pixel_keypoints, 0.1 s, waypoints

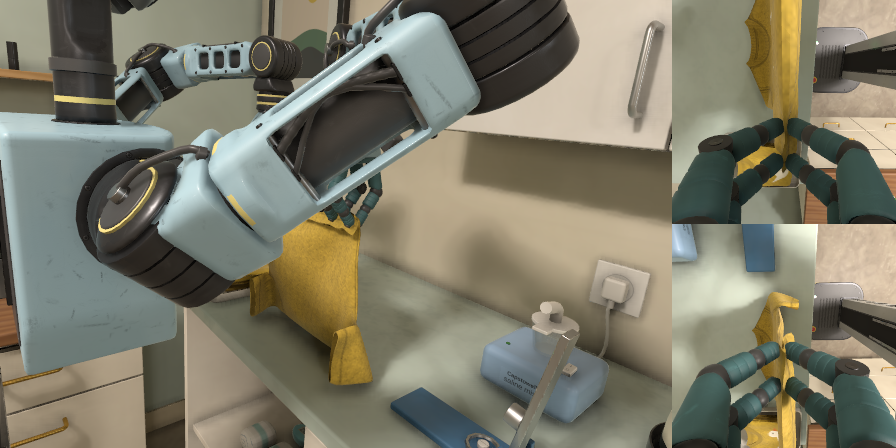R 13 -13 629, -7 96 25, -78 10 -62, 1, tips 19 -10 129, 19 7 129, -19 7 129, -19 -9 130. L -117 -62 781, -7 97 25, -78 10 -62, 0, tips 19 9 129, 19 -7 129, -19 -8 129, -19 8 129. Base. Camera 1288, 8 -97 -25

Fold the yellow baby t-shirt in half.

R505327468503458466494459470t500522487i500468477m500467477r500533477 L427319473420424474430424474t500478487i500531478m500532477r500468478 B500500500
